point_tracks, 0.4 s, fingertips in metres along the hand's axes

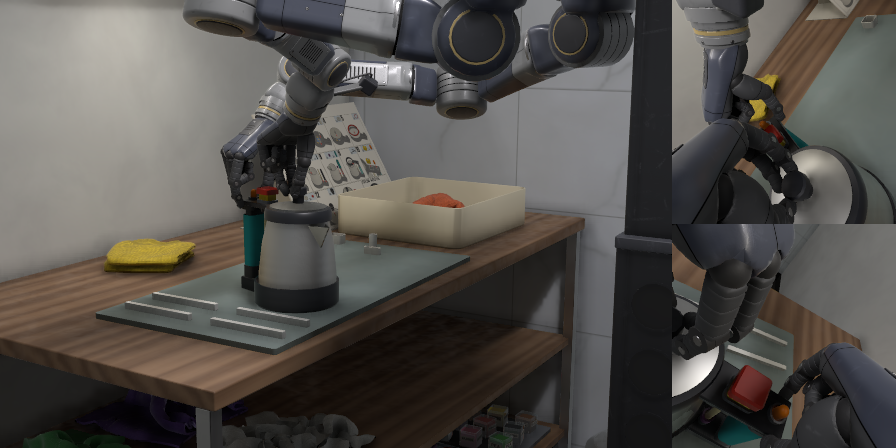R -146 -43 1693, 1 98 20, -76 14 -63, 21, tips 15 21 124, 16 70 125, 6 45 63, -10 43 56, -22 41 51. L -68 -56 1591, 0 98 19, 52 16 -84, 12, tips 10 -36 122, 25 -67 125, 6 -58 123, -10 -41 58, -21 -40 53. Base. Camera 456, -1 -98 -20
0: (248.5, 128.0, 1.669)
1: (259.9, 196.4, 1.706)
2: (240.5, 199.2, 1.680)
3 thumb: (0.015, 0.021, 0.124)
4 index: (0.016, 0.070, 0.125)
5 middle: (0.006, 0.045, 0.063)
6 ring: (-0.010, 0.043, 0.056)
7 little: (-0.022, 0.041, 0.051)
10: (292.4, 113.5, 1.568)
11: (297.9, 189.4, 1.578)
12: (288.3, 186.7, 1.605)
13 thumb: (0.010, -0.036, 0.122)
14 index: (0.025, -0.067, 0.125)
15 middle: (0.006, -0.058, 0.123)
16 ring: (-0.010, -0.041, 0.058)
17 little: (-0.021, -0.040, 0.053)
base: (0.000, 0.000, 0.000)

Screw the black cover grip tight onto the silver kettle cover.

0: (248.2, 128.5, 1.669)
1: (256.2, 197.3, 1.701)
2: (244.1, 199.2, 1.685)
3 thumb: (0.017, 0.043, 0.119)
4 index: (0.018, 0.051, 0.120)
5 middle: (0.007, 0.045, 0.063)
6 ring: (-0.011, 0.042, 0.056)
7 little: (-0.021, 0.041, 0.051)
10: (293.3, 113.8, 1.569)
11: (295.9, 189.2, 1.582)
12: (292.3, 187.5, 1.601)
13 thumb: (0.019, -0.054, 0.116)
14 index: (0.022, -0.049, 0.120)
15 middle: (0.006, -0.054, 0.122)
16 ring: (-0.010, -0.042, 0.056)
17 little: (-0.021, -0.041, 0.052)
